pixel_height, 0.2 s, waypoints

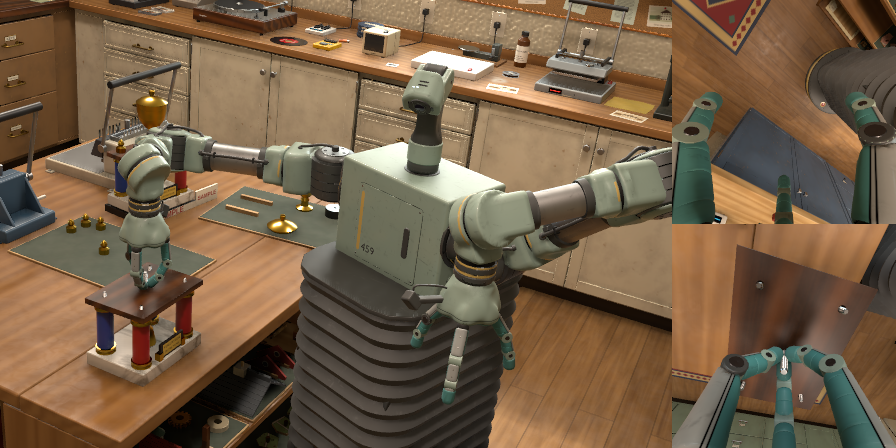R -298 849 1525, 0 100 1, 74 0 -67, 3, tips 0 -9 146, 9 5 146, -7 4 146. L 249 717 1109, 0 100 0, -69 0 73, 142, tips 0 82 147, 71 -41 147, -71 -41 147. Base. Camera 1019, 4 41 91, 100 -9 0

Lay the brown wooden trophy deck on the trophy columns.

R144282166500500500501t500499500i501501500m498501500 L457364302500500500500 B500500500
